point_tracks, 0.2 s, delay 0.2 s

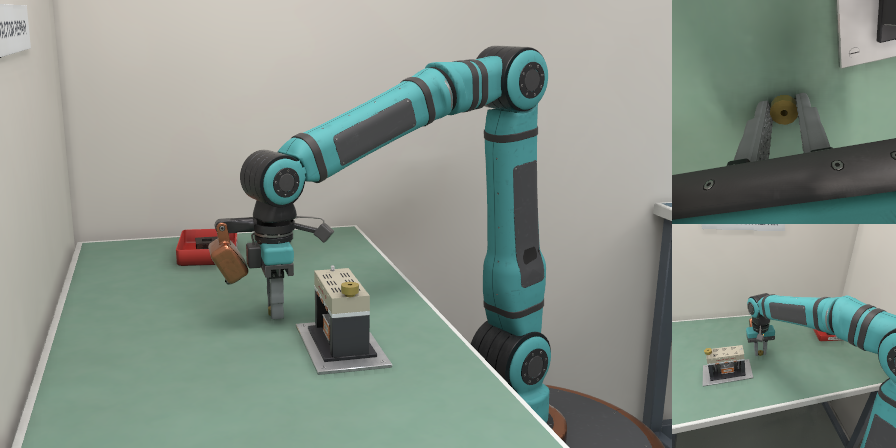R -102 142 1349, 0 97 25, 22 25 -94, 25. Camera 1359, 0 -97 -26
0: (273.0, 238.6, 1.318)
1: (272.7, 302.4, 1.370)
2: (276.6, 311.7, 1.327)

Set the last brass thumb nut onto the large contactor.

0: (272.7, 233.5, 1.316)
1: (273.4, 300.1, 1.356)
2: (275.5, 304.1, 1.337)
